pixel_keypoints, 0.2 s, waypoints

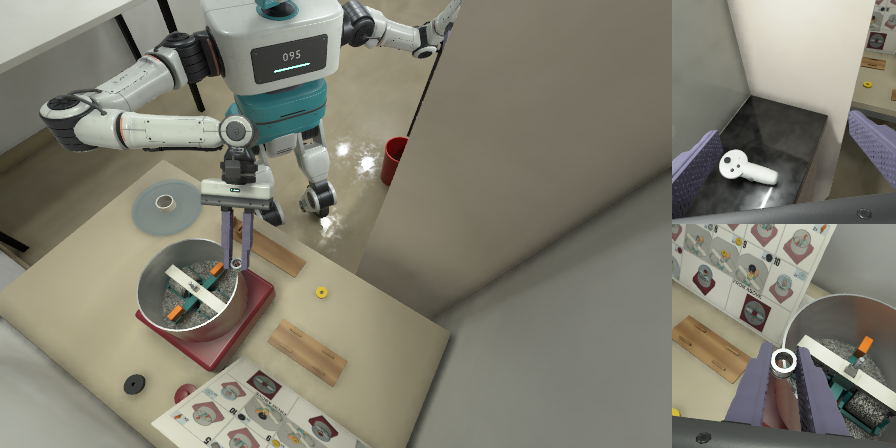R -204 79 642, -9 97 21, -100 -8 -4, 23. L 347 -370 805, -12 99 3, -99 -12 -9, 128. Base. Camera 1627, 8 -49 -87

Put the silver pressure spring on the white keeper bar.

R388466503389552503379549506 L639215500605278500659292500 B500500500
